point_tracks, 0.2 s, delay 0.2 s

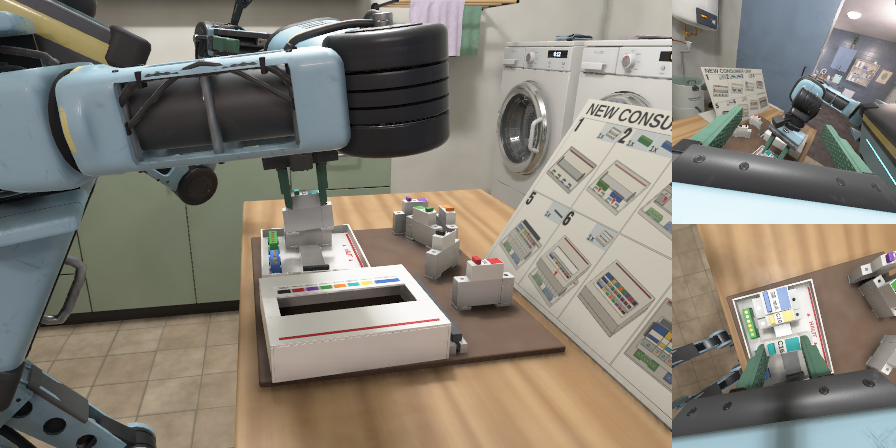R -49 -44 804, 7 77 63, 99 -14 6, 44. L -118 -298 855, 58 33 -74, -81 13 -58, 110. Base. Camera 344, -1 -94 -33
0: (295.4, 128.7, 0.728)
1: (284.5, 198.5, 0.802)
2: (324.4, 192.9, 0.806)
10: (234.6, 42.6, 0.943)
11: (230.0, 44.6, 0.817)
12: (297.9, 49.7, 0.892)
base: (0.000, 0.000, 0.000)

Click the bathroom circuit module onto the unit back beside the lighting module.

0: (294.4, 134.4, 0.741)
1: (285.6, 202.2, 0.814)
2: (319.3, 197.1, 0.819)
10: (234.7, 42.7, 0.944)
11: (230.1, 44.6, 0.817)
12: (298.0, 49.8, 0.892)
